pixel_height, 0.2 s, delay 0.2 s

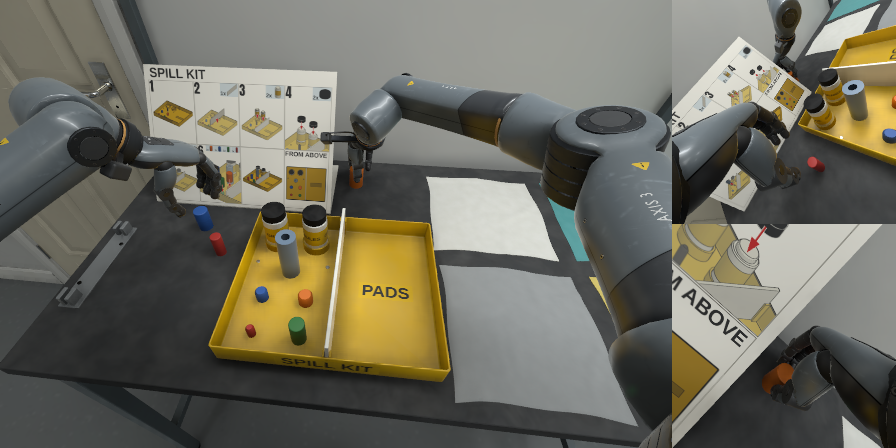R 50 477 647, 0 100 0, -2 0 100, 28, tips 16 25 123, 26 69 124, 6 69 124, -14 64 121. L -247 373 424, 0 100 0, -61 0 -79, 47, tips 17 -15 123, 26 -78 125, 6 -78 124, -15 -79 121. Base. Head -11 46. Camera 519, 0 72 70, 100 0 0

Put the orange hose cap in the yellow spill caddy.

R359156090500500500485t501507499i500496500m500496499r500500500 L195198146500500500501t500500500i500500500m500501500r500500500 B500500500
